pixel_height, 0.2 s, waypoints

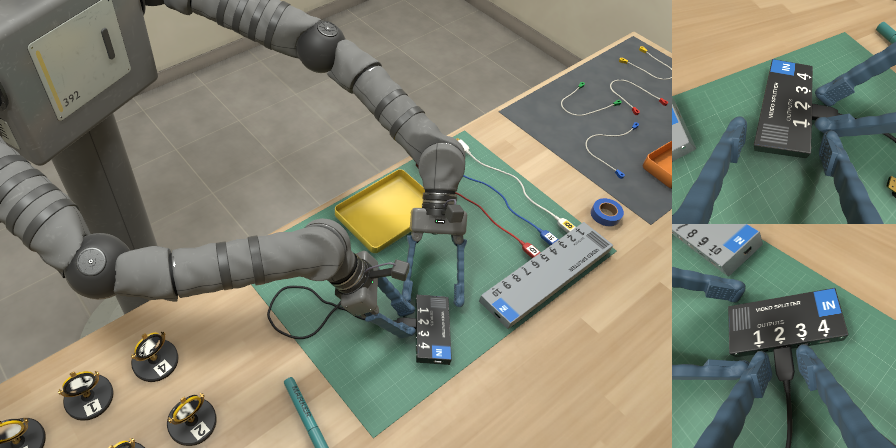R 145 990 574, 61 79 -4, -7 0 -100, 29. L 202 987 623, -5 64 -77, -100 0 7, 80. Camera 1013, 2 78 63, 100 -2 0

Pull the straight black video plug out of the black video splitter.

R403319023500500500471 L432295026499499501500
